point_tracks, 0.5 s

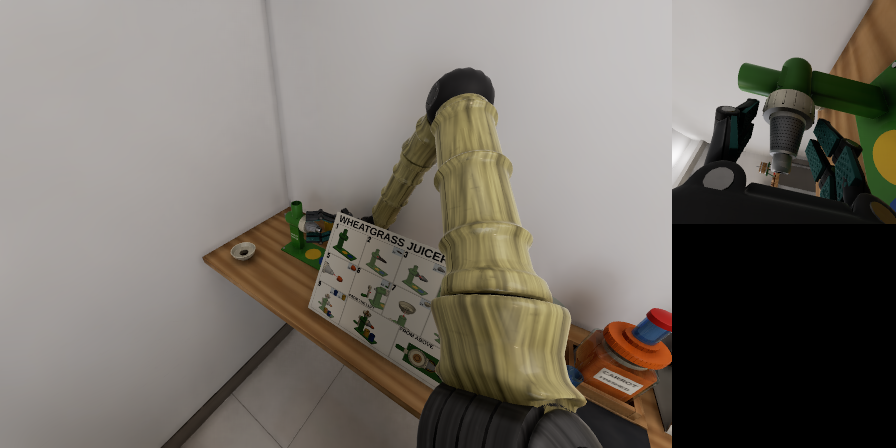R -88 10 870, -100 0 -8, -4 86 51, 72. Base. Head -39 34. Camera 636, 0 -82 -57
0: (344.0, 226.0, 0.880)
1: (309.0, 214.2, 0.846)
2: (309.4, 237.2, 0.894)
base: (0.000, 0.000, 0.000)
head: (-0.684, 0.599)

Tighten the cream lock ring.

0: (342.0, 216.5, 0.845)
1: (303.4, 220.7, 0.834)
2: (314.7, 232.0, 0.911)
head: (-0.682, 0.599)
